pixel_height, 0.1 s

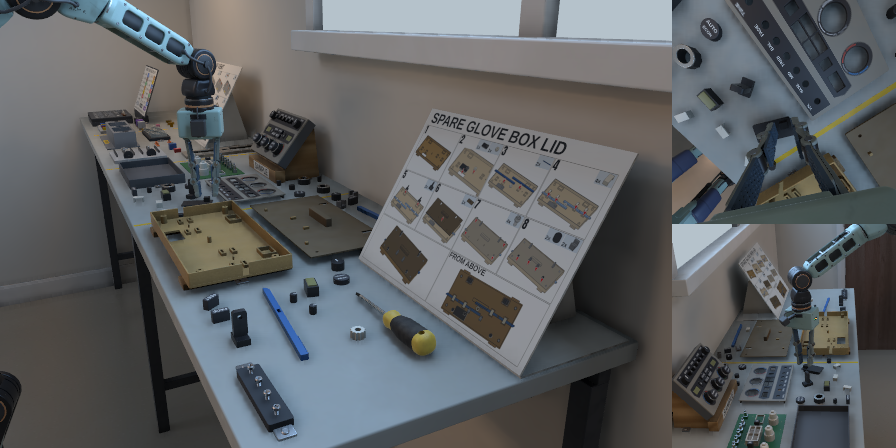R -310 374 1340, -1 100 0, 100 1 7, 26. Base. Camera 422, 0 33 94, 100 1 0

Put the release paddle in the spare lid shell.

R205190039500500500500
